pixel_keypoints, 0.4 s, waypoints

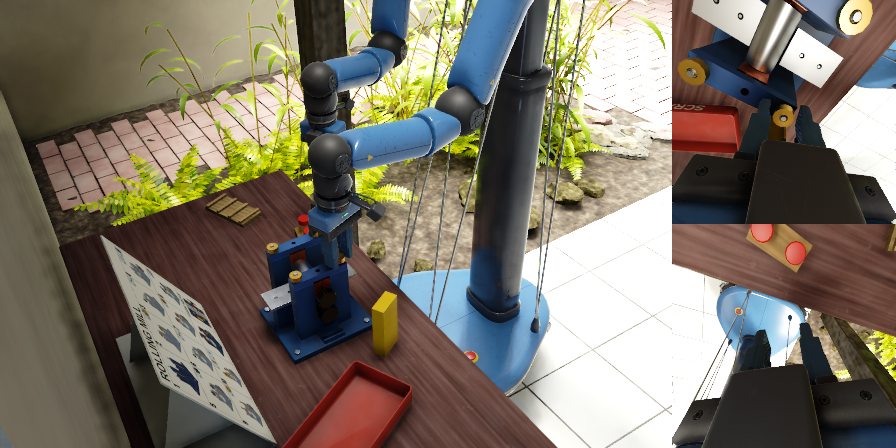R -22 -130 1544, 7 80 60, -85 -26 45, 35. L 5 61 1263, 7 80 60, 65 -49 58, 30. Base. Camera 1778, -7 -80 -60

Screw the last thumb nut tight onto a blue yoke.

R486348500 L497470500499534504504558495
